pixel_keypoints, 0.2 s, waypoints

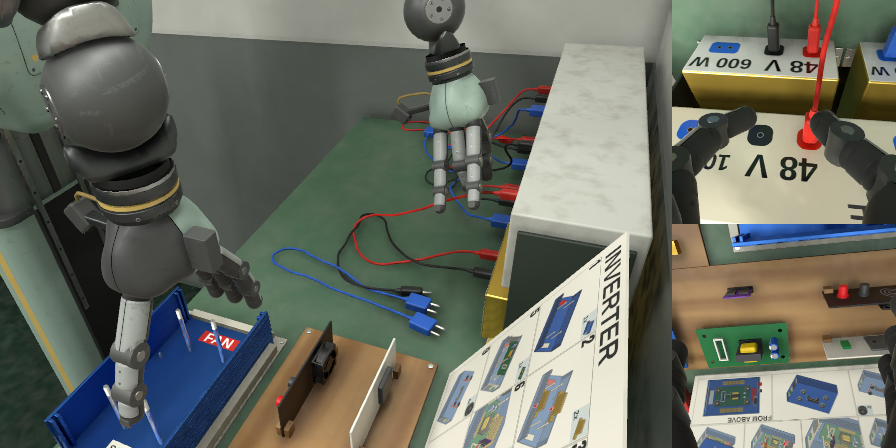R -134 105 484, 7 82 57, 42 -54 73, 126, tips 0 -75 145, 23 74 147, 0 74 147, -23 74 147. L 202 -65 754, 34 88 34, 49 -47 74, 35, tips 0 27 145, 23 -98 134, 0 -26 146, -23 -98 134. Base. Camera 567, -7 -82 -57

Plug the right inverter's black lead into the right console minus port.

R317514499 L596352497626458498612486494t500500500i500495496m500499500r500495496
